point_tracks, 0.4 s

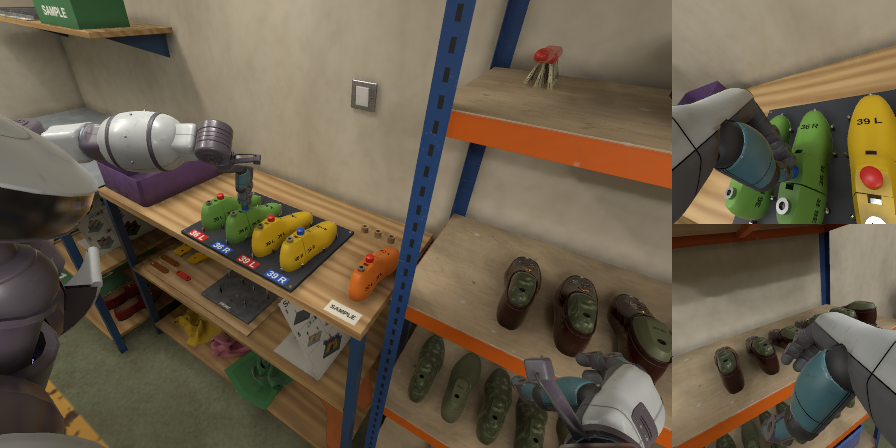R 308 211 477, -1 19 98, 97 -23 5, 80, tips 21 8 153, 30 108 155, 6 108 154. L -274 -75 1034, -5 82 57, -2 57 -82, 0, tips 20 -49 153, 30 -61 154, 6 -63 153. Base. Camera 1514, 4 -82 -57
0: (630.0, 402.6, 0.359)
1: (522.7, 384.0, 0.474)
2: (589.8, 366.1, 0.479)
3: (0.021, 0.008, 0.153)
4: (0.030, 0.108, 0.155)
5: (0.006, 0.108, 0.154)
10: (239.7, 161.4, 0.966)
11: (243.3, 199.9, 1.026)
12: (244.9, 196.5, 1.042)
13: (0.020, -0.049, 0.153)
14: (0.030, -0.061, 0.154)
15: (0.006, -0.063, 0.153)
base: (0.000, 0.000, 0.000)

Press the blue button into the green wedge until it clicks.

0: (630.5, 402.6, 0.358)
1: (522.9, 384.0, 0.473)
2: (590.2, 366.1, 0.479)
3: (0.022, 0.008, 0.153)
10: (237.3, 139.5, 0.926)
11: (241.3, 180.9, 0.986)
12: (243.0, 177.7, 1.002)
13: (0.021, -0.050, 0.153)
14: (0.030, -0.067, 0.154)
15: (0.006, -0.067, 0.154)
